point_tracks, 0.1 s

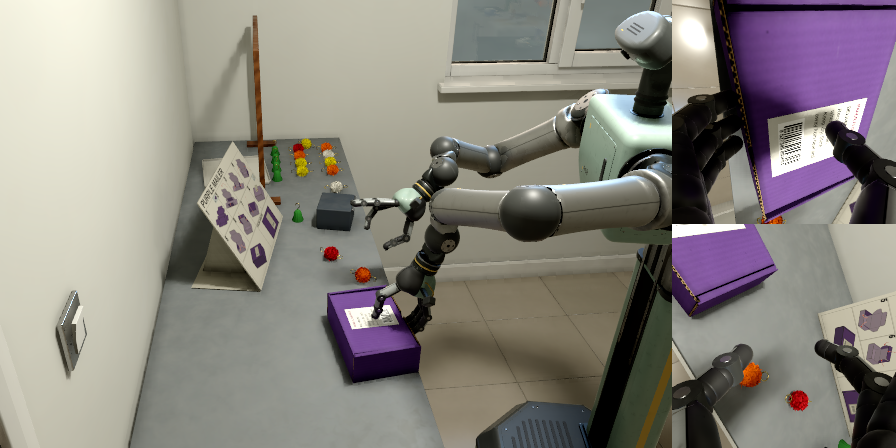R 111 27 1590, -72 70 1, -69 -71 -12, 54, tips 0 -37 145, 23 103 129, 0 35 147, -23 102 129. L 137 221 1437, -41 82 39, -90 -31 -30, 75, tips 0 47 145, 23 -47 146, 0 -46 147, -23 -45 147. Base. Camera 981, 1 -87 -49
0: (411.0, 201.1, 1.589)
1: (387.5, 243.5, 1.594)
2: (367.9, 223.1, 1.586)
3: (0.000, -0.037, 0.145)
4: (0.023, 0.103, 0.129)
5: (0.000, 0.035, 0.147)
6: (-0.023, 0.102, 0.129)
10: (417.2, 276.8, 1.390)
11: (375.7, 311.9, 1.423)
12: (411.0, 322.3, 1.451)
13: (0.000, 0.047, 0.145)
14: (0.023, -0.047, 0.146)
15: (0.000, -0.046, 0.147)
16: (-0.023, -0.045, 0.147)
base: (0.000, 0.000, 0.000)

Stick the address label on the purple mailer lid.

0: (411.0, 201.2, 1.589)
1: (387.5, 243.6, 1.594)
2: (367.9, 223.2, 1.586)
6: (-0.023, 0.103, 0.129)
10: (408.4, 277.3, 1.387)
11: (366.8, 312.2, 1.420)
12: (402.5, 322.9, 1.449)
14: (0.023, -0.046, 0.146)
16: (-0.023, -0.046, 0.147)
